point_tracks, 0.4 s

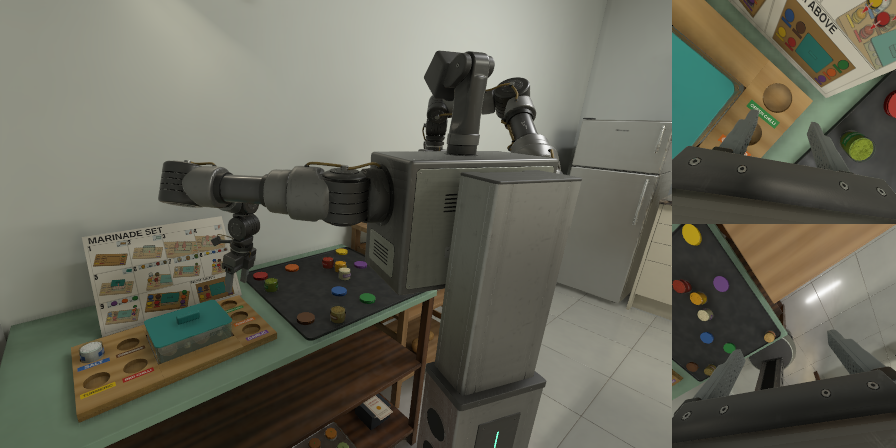R 371 -170 1319, -3 95 30, 95 -7 31, 110. L -326 195 1099, -23 90 37, 38 -27 88, 66. Base. Camera 1402, 3 -95 -30
0: (432.9, 148.7, 1.283)
1: (414.9, 180.4, 1.299)
2: (443.5, 179.3, 1.339)
10: (239.8, 250.5, 1.055)
11: (243.5, 277.1, 1.137)
12: (226.6, 288.2, 1.061)
base: (0.000, 0.000, 0.000)

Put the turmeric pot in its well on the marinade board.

0: (432.9, 148.7, 1.283)
1: (415.0, 180.4, 1.299)
2: (443.5, 179.4, 1.339)
10: (270.3, 244.3, 1.124)
11: (273.5, 269.8, 1.207)
12: (257.0, 278.9, 1.136)
